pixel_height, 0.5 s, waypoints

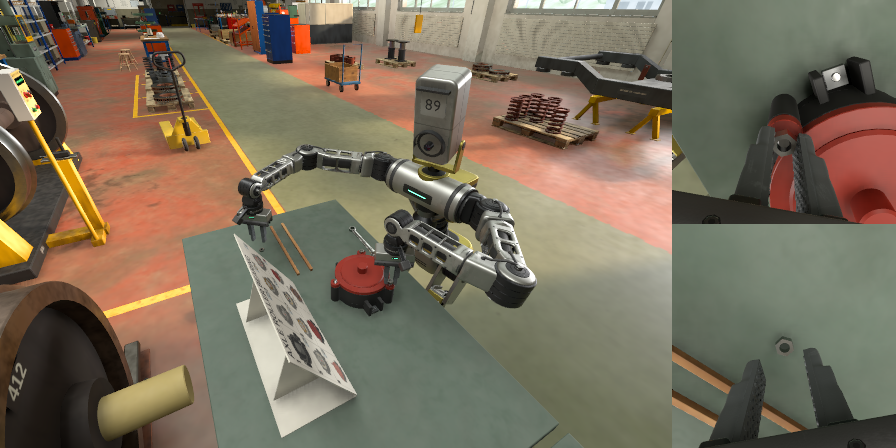R -284 706 911, 0 100 0, -98 0 20, 32. L 169 681 674, 0 100 0, -100 0 10, 16. Base. Camera 774, 0 58 82, 100 0 0

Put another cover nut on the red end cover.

R259241046 L390279092500571500497 B500500500
